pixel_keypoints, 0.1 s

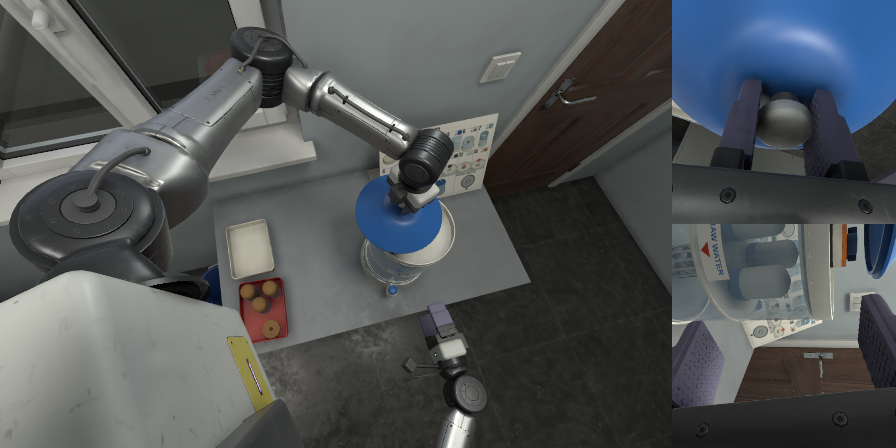R 234 222 710, -24 -82 52, -5 -53 -85, 94. L 155 -52 662, 0 36 93, 55 78 -30, 31. Base. Head 60 69. Camera 1820, 0 -36 -93

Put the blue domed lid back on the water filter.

R616712500589642500600623500 L601435505590485507578463502 B500500500 E499500
